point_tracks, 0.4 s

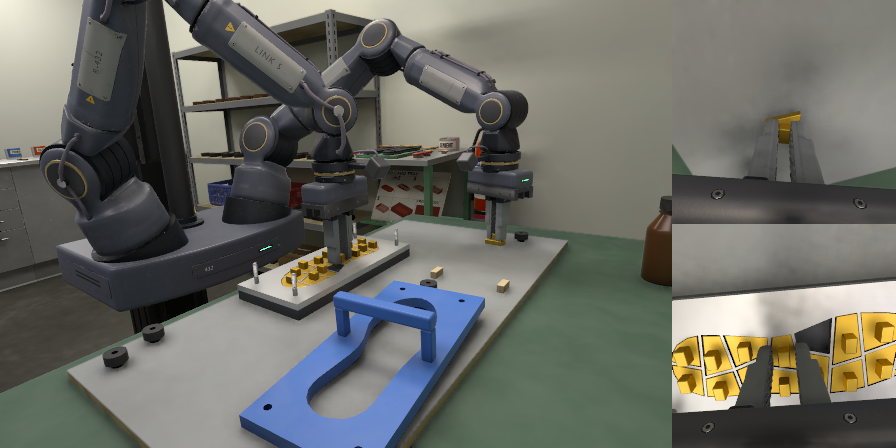R 6 48 671, 6 97 25, -63 23 -74, 19. L 304 17 779, 6 97 26, -45 -20 87, 9. Base. Camera 266, -6 -97 -25
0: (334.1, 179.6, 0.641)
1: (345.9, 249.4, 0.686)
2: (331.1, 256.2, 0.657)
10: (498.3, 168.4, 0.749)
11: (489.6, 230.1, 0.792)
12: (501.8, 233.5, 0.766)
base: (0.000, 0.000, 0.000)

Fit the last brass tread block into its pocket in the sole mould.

0: (333.9, 177.2, 0.640)
1: (345.5, 247.4, 0.684)
2: (331.4, 253.8, 0.656)
10: (498.5, 166.8, 0.747)
11: (491.7, 229.2, 0.787)
12: (500.1, 231.5, 0.769)
